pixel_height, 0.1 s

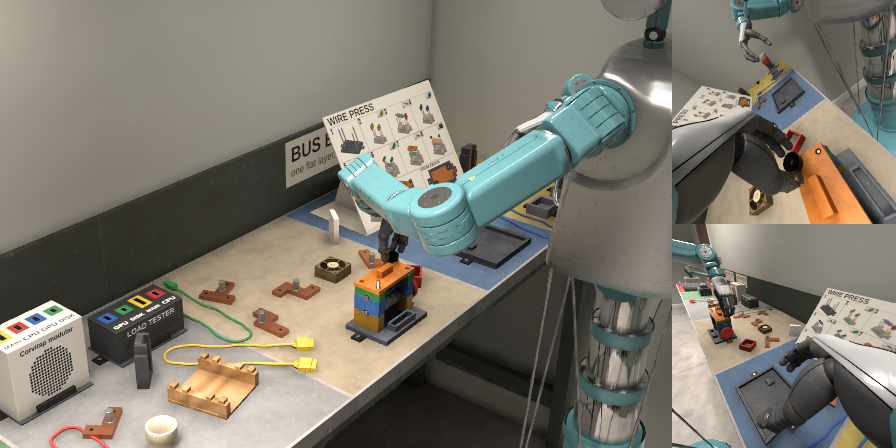R 451 810 1954, -9 82 -57, -99 0 15, 72, tips 15 3 124, 24 90 126, 7 90 125. L 122 866 1641, 0 100 -1, -52 -1 -85, 34, tips 15 -22 125, 24 -71 125, 6 -71 125. Base. Camera 1002, 1 44 90, 100 -1 0

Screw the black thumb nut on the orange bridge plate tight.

R527166192500500500501t500500500i500501500m500500500 L391249137501452500499t500499500i500500500m500499500
